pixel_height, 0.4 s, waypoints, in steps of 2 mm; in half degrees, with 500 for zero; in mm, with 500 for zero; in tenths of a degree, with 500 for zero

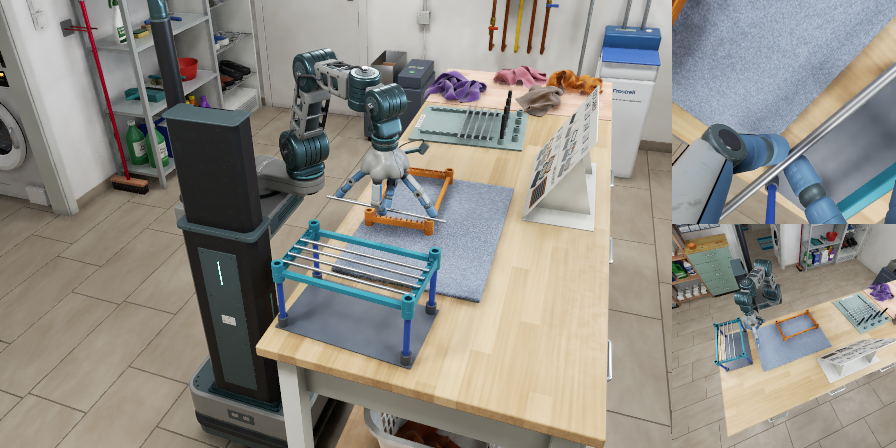R 87 736 1197, 0 100 0, -44 0 -90, 2, tips 0 -8 156, 117 0 143, 0 13 156, -117 0 144. Base. Camera 1812, -2 55 84, 100 4 0

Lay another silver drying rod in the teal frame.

R384206538500500500498t500511493i494500504m500477485r506500504 B435500503
